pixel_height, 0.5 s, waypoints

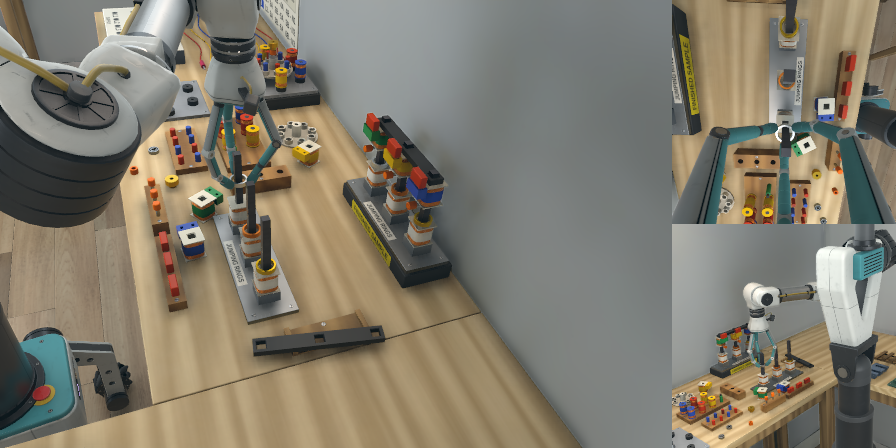R -116 514 701, 0 100 -1, -99 0 11, 25, tips 0 -17 199, 17 11 199, -17 10 199. Base. Camera 630, 5 65 76, 100 -8 0

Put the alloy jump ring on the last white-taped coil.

R239195077500500500502t500499500i501501500m499501500
